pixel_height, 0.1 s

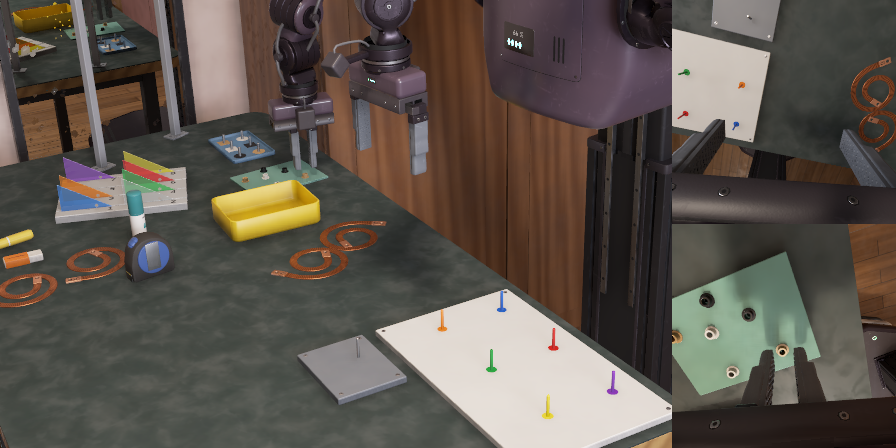R -103 775 1911, 0 100 0, 97 0 26, 18. L 40 563 1404, 0 100 0, -57 0 82, 110. Base. Camera 811, -2 43 90, 100 6 0

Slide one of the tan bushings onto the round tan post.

R304168021500500500500 L389151248500500500500
